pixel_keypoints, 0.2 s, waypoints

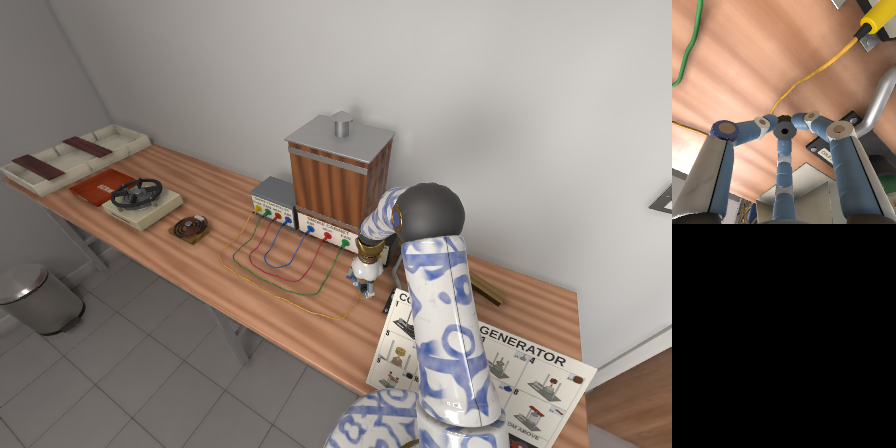R 90 198 895, -1 72 69, 96 21 -20, 20, tips 0 -16 145, 16 9 146, -16 10 146. Base. Camera 1609, 0 -73 -69

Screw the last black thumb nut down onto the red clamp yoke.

R533548471524584470534584479t500527483i465479471m535479470 B500500500
